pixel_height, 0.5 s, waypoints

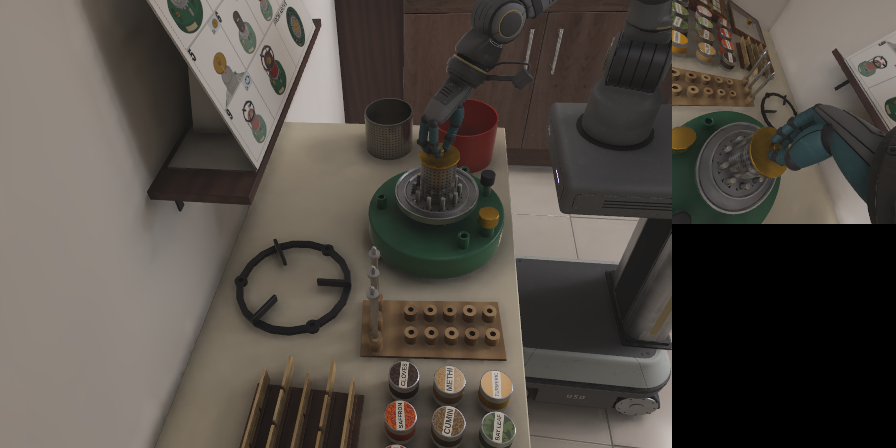R 126 570 720, 0 100 0, -86 0 -51, 7, tips 13 28 104, 20 48 106, 6 48 105. Base. Camera 775, -6 71 70, 100 9 0

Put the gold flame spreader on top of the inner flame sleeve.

R434133227500501500511t500495500i500507500m500507500 B500500500
